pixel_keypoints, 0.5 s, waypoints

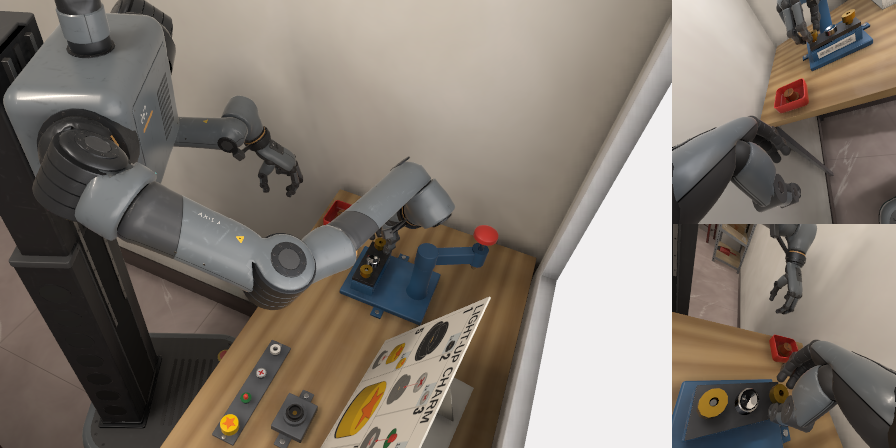R 101 37 1168, -5 69 72, -48 -65 59, 32, tips 17 23 124, 26 71 125, 6 71 124, -13 41 66. L -146 -89 1326, -17 70 69, -98 -7 -17, 40, tips 17 -18 123, 26 -75 124, 6 -75 125, -13 -40 67. Base. Camera 932, 6 -70 -71

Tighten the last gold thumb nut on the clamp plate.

R551466499549535501538515498t500505500i500496500m500496500r500500500 L446389499428444499454447500t500500500i500500500r500500499 B500500500
